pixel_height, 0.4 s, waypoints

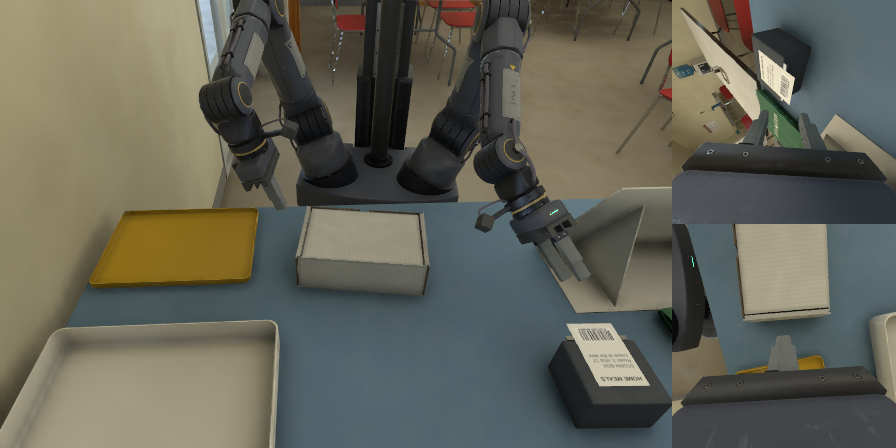R -105 519 699, 34 94 -3, -8 0 -100, 0. L 400 522 515, 50 59 -63, -2 74 67, 44. Base. Camera 665, 1 63 77, 100 -1 0

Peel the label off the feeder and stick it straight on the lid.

R279202146500500500503 L575301099465499499500 B500500500
